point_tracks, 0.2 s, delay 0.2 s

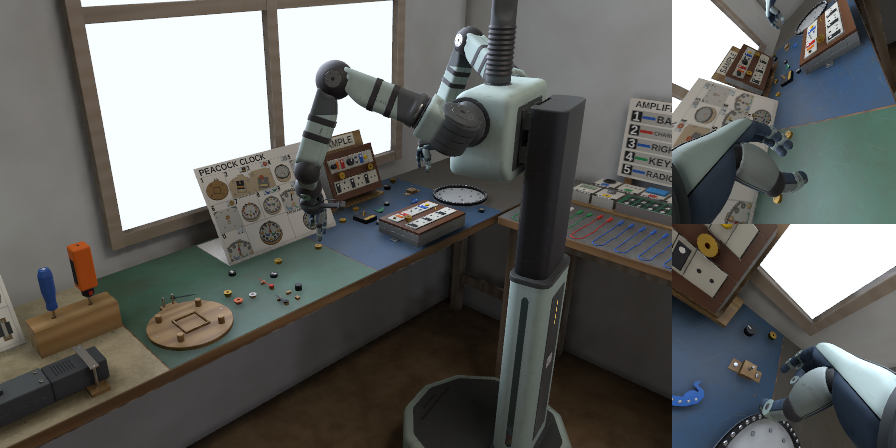R 323 -210 2180, 2 92 40, -37 -37 85, 27, tips 12 13 104, 13 69 105, 5 37 63, -8 34 56. L -43 27 1653, 3 92 40, -9 40 -91, 32, tips 13 -17 105, 20 -62 106, 5 -62 105, -8 -34 55. Base. Camera 800, -2 -92 -40
0: (424.1, 134.4, 2.131)
1: (425.8, 168.0, 2.160)
2: (419.4, 164.3, 2.200)
3: (0.012, 0.013, 0.104)
4: (0.013, 0.069, 0.105)
5: (0.005, 0.037, 0.063)
6: (-0.008, 0.034, 0.056)
10: (317.8, 192.5, 1.605)
11: (318.4, 236.7, 1.630)
12: (320.5, 228.9, 1.677)
13: (0.013, -0.017, 0.105)
14: (0.020, -0.062, 0.106)
15: (0.005, -0.062, 0.105)
16: (-0.008, -0.034, 0.055)
base: (0.000, 0.000, 0.000)

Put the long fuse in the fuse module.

0: (413.1, 143.1, 2.170)
1: (411.2, 175.4, 2.206)
2: (412.3, 172.9, 2.232)
3: (0.013, 0.024, 0.104)
4: (0.014, 0.056, 0.104)
5: (0.005, 0.037, 0.062)
6: (-0.008, 0.034, 0.055)
10: (297.6, 216.8, 1.541)
11: (305.0, 261.5, 1.569)
12: (295.3, 254.4, 1.609)
13: (0.012, -0.017, 0.104)
16: (-0.008, -0.034, 0.056)
